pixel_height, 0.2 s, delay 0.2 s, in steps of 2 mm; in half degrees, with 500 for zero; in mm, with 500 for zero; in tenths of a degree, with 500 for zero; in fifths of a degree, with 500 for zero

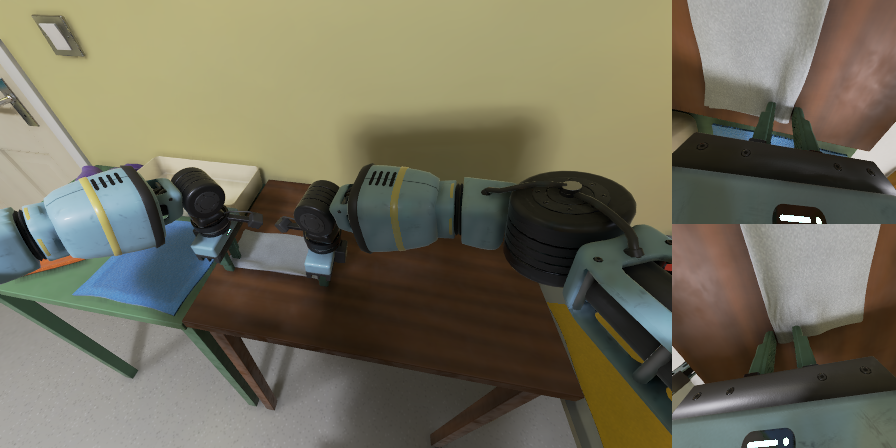R -23 505 353, 1 100 7, 17 -7 98, 25. L -240 504 393, 1 100 6, -19 6 -98, 24. Base. Head 0 45. Camera 1338, 0 70 71, 100 0 0

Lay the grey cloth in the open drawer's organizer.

R325272416500500500493 L233258415499500500493 B500500500
